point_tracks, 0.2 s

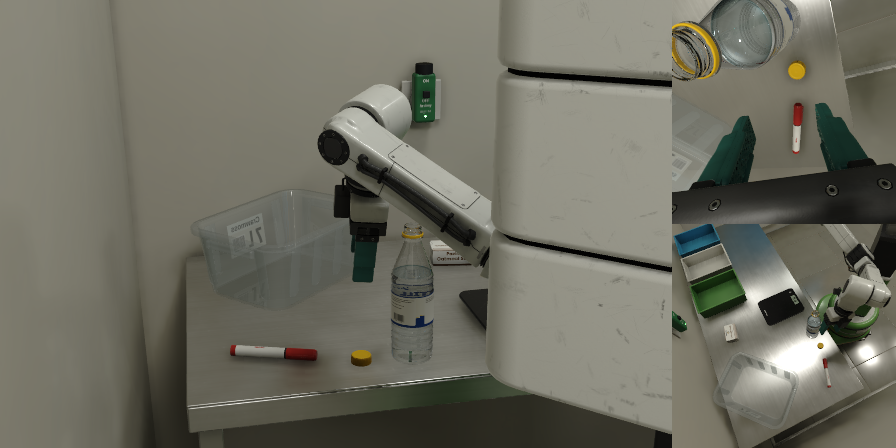R 38 50 1185, -6 83 56, 1 56 -83, 60. Camera 1499, -2 -95 -32
0: (368.0, 186.6, 1.119)
1: (360.0, 241.8, 1.219)
2: (362.3, 274.8, 1.152)

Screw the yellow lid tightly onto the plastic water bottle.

0: (360.0, 199.3, 1.145)
1: (360.5, 260.0, 1.236)
2: (356.3, 288.1, 1.165)
